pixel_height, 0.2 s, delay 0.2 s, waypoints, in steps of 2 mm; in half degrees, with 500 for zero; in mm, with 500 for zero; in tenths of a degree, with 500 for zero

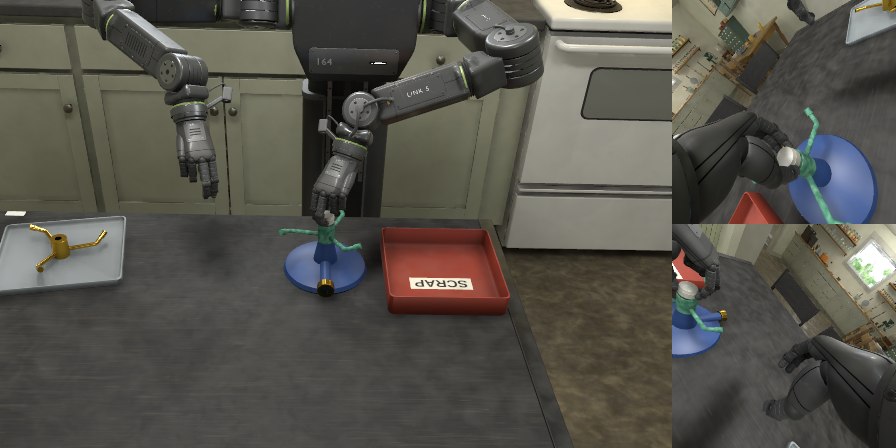R -212 670 1105, 0 100 0, 33 0 -94, 46, tips 13 10 104, 20 68 105, 5 69 105, -8 34 55, -17 33 50. L 9 733 1110, 1 100 1, 51 -1 86, 20, tips 13 -24 104, 20 -56 105, 5 -57 105, -8 -34 48, -18 -34 44. Base. Camera 1608, 2 56 83, 100 -4 0

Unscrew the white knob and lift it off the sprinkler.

R205183469500500500501t500500500i500499500m500501500r500500501l499500500 L326215438499399500486t501490498i499506498m500507498r500499499l500499499 B500500500
